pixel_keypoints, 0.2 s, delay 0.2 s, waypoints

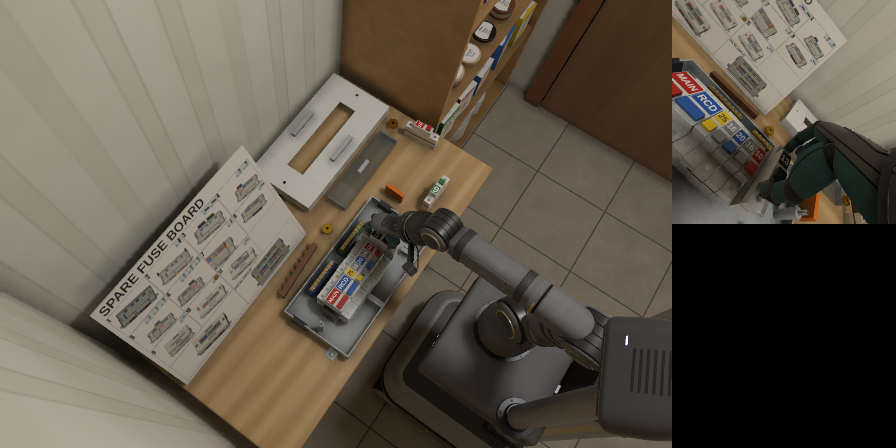R 95 30 1269, -2 36 93, -81 -55 19, 26, tips 12 12 105, 13 64 105, 6 38 53. Base. Camera 1290, 3 -37 -93

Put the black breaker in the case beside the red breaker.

R547496518547532517535521515t501518497i502483496m500499501 B500501500
